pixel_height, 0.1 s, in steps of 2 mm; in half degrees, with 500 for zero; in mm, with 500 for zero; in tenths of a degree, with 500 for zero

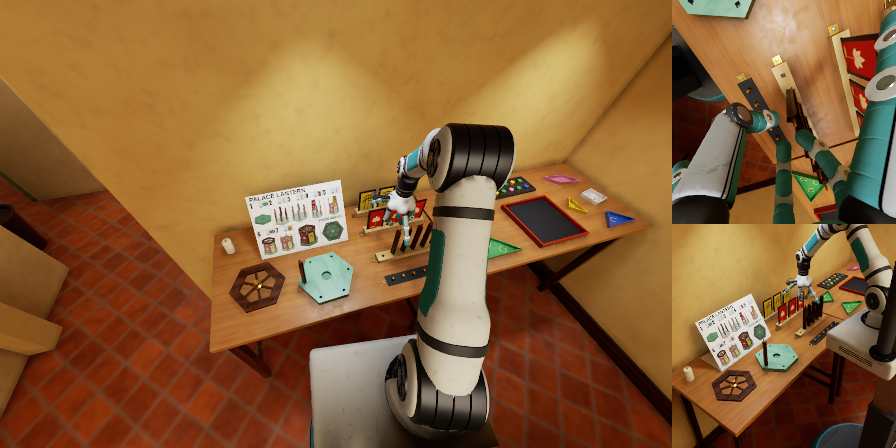R 232 728 629, -1 100 0, 89 1 46, 26, tips 0 -21 146, 113 -37 129, 13 17 147, -12 17 147, -113 -37 129. Base. Camera 1816, 0 76 64, 100 0 0

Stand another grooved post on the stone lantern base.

R401222532500519499501t500500500i499501500m500501500r499501500l500501500 B500500500
